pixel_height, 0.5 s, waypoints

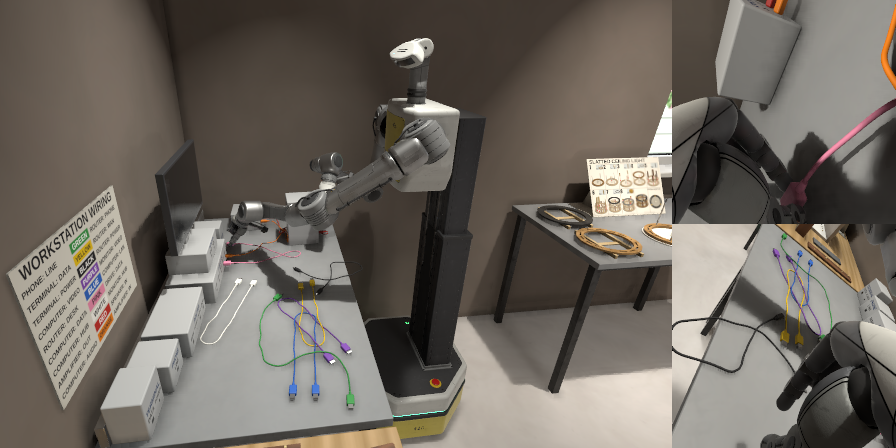R -28 634 1410, -9 100 1, -13 0 -99, 12, tips 15 31 134, 16 71 135, 7 46 80, -11 43 71. L -424 738 1402, -54 84 -8, 14 0 -99, 6, tips 16 -35 134, 17 -66 135, 7 -49 68, -12 -46 60. Base. Camera 776, 1 42 91, 100 -1 0

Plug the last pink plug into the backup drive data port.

R326218142500500500501t500499500i500500500m500500499r500500500 L228241038500499500494t503490497i501510497m500500500 B500500500
